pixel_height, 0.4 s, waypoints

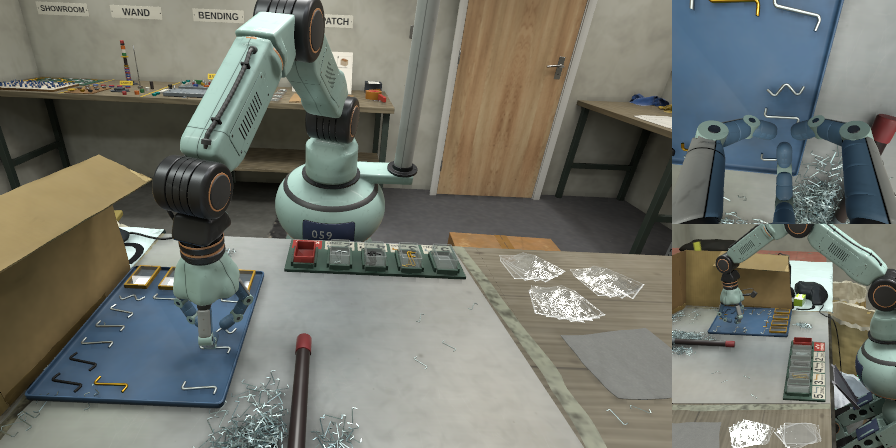R -174 444 487, -1 100 6, 92 3 -39, 18, tips 0 -17 133, 14 9 133, -14 9 133. Base. Camera 488, 2 45 89, 100 -4 0

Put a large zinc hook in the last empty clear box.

R211331042497555501501t500500500i501501500m499499500
